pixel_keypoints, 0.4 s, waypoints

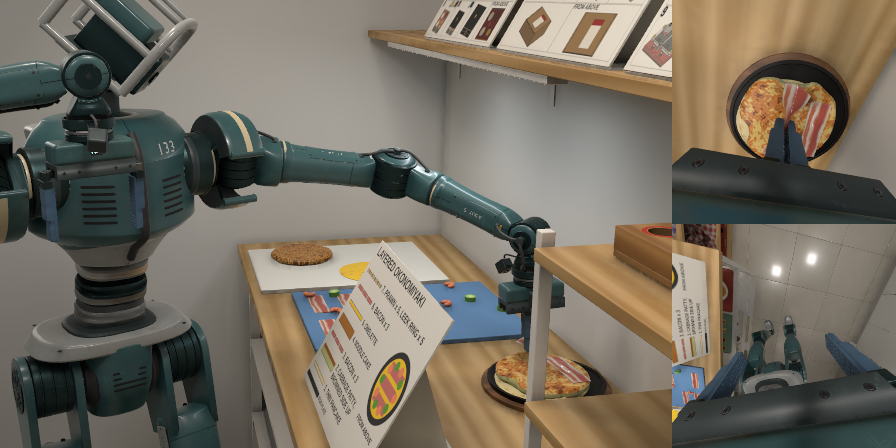R -334 2 1218, 0 97 26, -82 15 -56, 110. L 364 224 1627, 7 97 24, 98 -11 17, 3. Base. Camera 711, 0 -97 -25

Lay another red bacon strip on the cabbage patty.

R255374500 L704615489716704490696709488 B500500500
